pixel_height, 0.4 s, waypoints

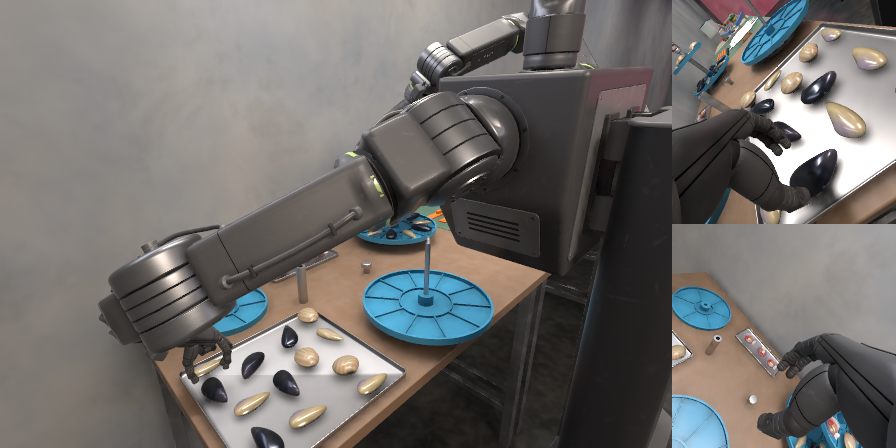R 128 153 875, 0 100 0, -78 0 62, 49, tips 13 9 104, 20 70 105, 5 70 105, -8 34 55, -18 33 50. L -265 502 568, 0 100 0, -75 0 -66, 45, tips 13 -10 105, 20 -68 105, 5 -68 105, -9 -34 56, -18 -33 50. Base. Camera 566, -2 35 94, 100 5 0

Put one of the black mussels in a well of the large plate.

R393149413500500500499t500500500i500500500m500500500r500500500l500500500 L213385024500500500499t500500500i500500500m500500500r500500499l501500501 B500500500
